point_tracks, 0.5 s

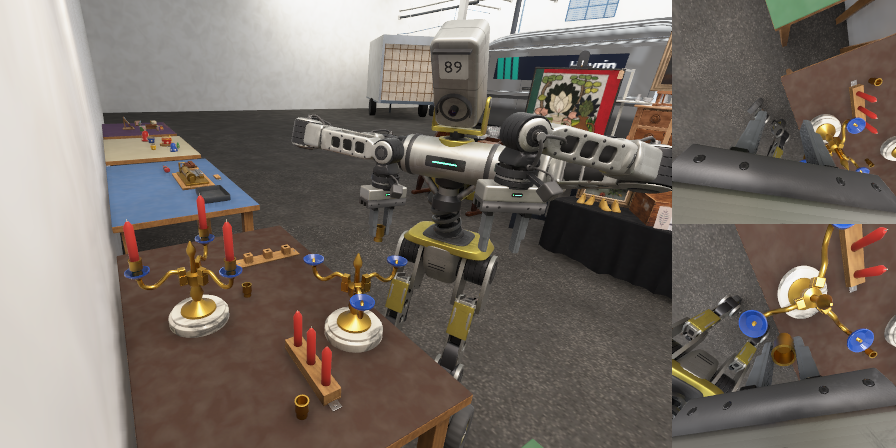R 114 17 949, -6 93 37, -91 10 -41, 28. L 308 40 681, -4 92 38, -100 -5 1, 48. Base. Camera 1418, 4 -92 -38
0: (383.2, 185.6, 0.904)
1: (385.9, 228.6, 0.958)
2: (370.2, 230.6, 0.939)
10: (512.0, 182.7, 0.635)
11: (479.6, 243.1, 0.682)
12: (515.7, 244.7, 0.681)
base: (0.000, 0.000, 0.000)

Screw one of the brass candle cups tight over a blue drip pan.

0: (405.4, 198.6, 0.918)
1: (405.1, 240.0, 0.973)
2: (393.7, 242.6, 0.953)
10: (511.7, 182.6, 0.636)
11: (479.6, 243.1, 0.682)
12: (515.7, 244.7, 0.681)
